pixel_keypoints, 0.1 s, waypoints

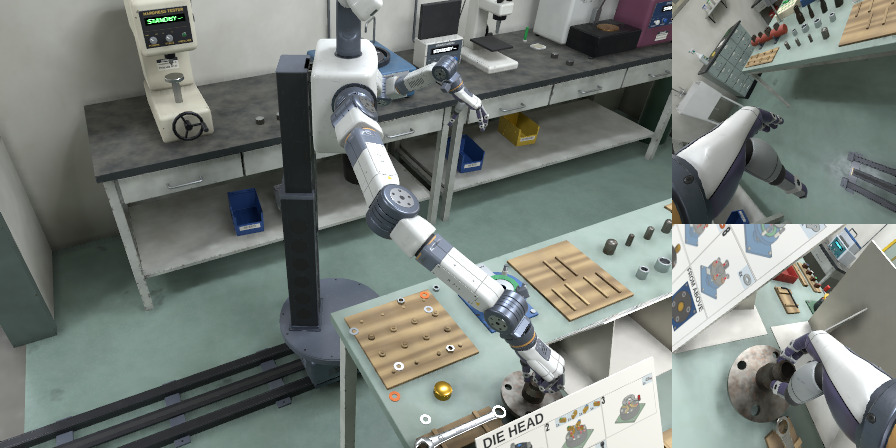R 457 357 1193, 1 79 61, 89 27 -36, 25, tips 17 26 124, 23 67 125, 6 65 125, -10 43 56, -22 41 51. L 473 -357 1909, 0 79 62, -96 -18 23, 96, tips 15 12 123, 21 -106 124, 4 -106 125, -13 -107 122, -28 -104 102. Base. Camera 1906, -1 -79 -61

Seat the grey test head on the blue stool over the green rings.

R713670492694719491707726495t504544478i497476491m499480490r500499500l501499501 L633304501613348501645354500 B500500500
